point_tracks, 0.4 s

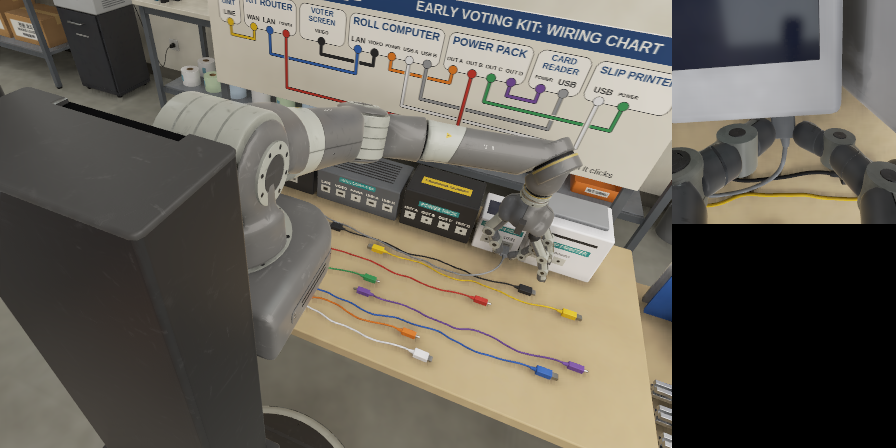R 418 63 1059, -4 68 74, 86 40 -32, 12, tips 0 -19 176, 30 94 176, 0 17 178, -30 95 176. Base. Camera 775, 6 -75 -66
0: (523.2, 215.0, 0.970)
1: (498.9, 246.0, 1.064)
2: (511.9, 251.6, 1.053)
3: (0.000, -0.019, 0.176)
4: (0.030, 0.094, 0.176)
5: (0.000, 0.017, 0.178)
6: (-0.030, 0.095, 0.176)
base: (0.000, 0.000, 0.000)

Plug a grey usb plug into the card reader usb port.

0: (523.7, 214.1, 0.972)
1: (501.8, 246.0, 1.064)
2: (510.0, 249.6, 1.057)
3: (0.000, -0.007, 0.171)
4: (0.030, 0.095, 0.176)
5: (0.000, 0.000, 0.171)
